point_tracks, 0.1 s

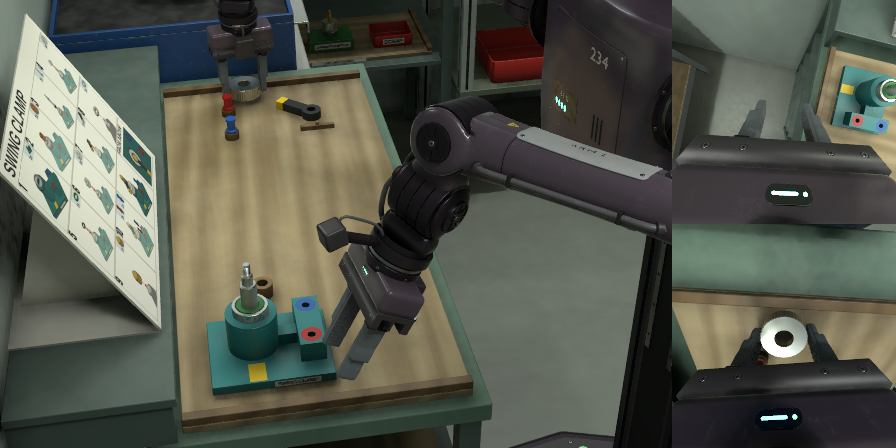R -168 -252 2026, 3 81 59, 95 -20 22, 58. L 7 140 1213, -42 81 41, -29 -55 78, 46. Base. Camera 1010, -3 -81 -58
0: (238.0, 25.5, 1.955)
1: (222.7, 89.0, 2.017)
2: (263.9, 81.8, 2.034)
10: (389.7, 264.0, 1.163)
11: (332.6, 331.6, 1.239)
12: (350.2, 370.4, 1.187)
base: (0.000, 0.000, 0.000)

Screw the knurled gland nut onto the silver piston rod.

0: (236.7, 11.6, 1.928)
1: (223.3, 76.8, 1.989)
2: (261.0, 68.8, 2.009)
10: (390.3, 264.0, 1.163)
11: (333.1, 331.6, 1.239)
12: (350.8, 370.4, 1.187)
